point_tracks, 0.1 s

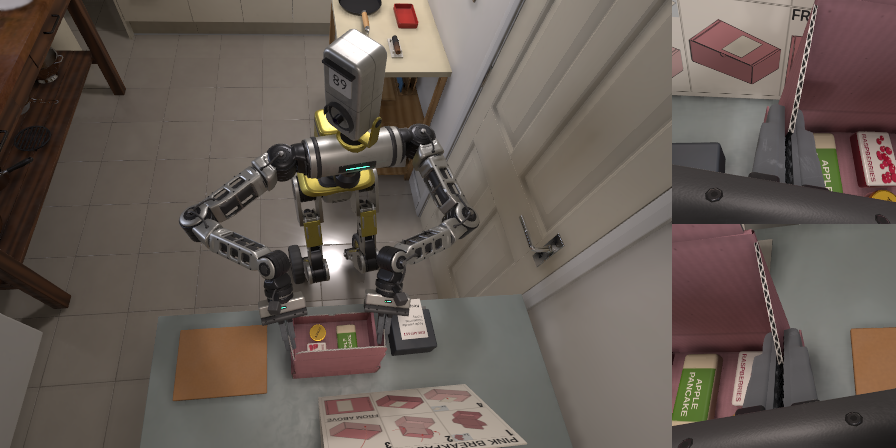R -114 300 970, 17 97 18, -96 20 -19, 3. L 118 295 1000, -11 99 11, -99 -11 0, 2. Base. Camera 2018, 6 -50 -86
0: (279.8, 298.2, 0.948)
1: (293.7, 341.9, 0.972)
2: (284.6, 344.3, 0.968)
10: (386.8, 292.4, 0.988)
11: (376.7, 337.1, 1.000)
12: (385.2, 338.1, 1.000)
base: (0.000, 0.000, 0.000)

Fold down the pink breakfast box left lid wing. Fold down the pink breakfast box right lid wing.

0: (289.1, 295.5, 0.958)
1: (300.9, 340.5, 0.978)
2: (285.3, 342.4, 0.973)
10: (377.9, 291.1, 0.993)
11: (373.8, 336.9, 1.002)
12: (381.4, 336.6, 1.004)
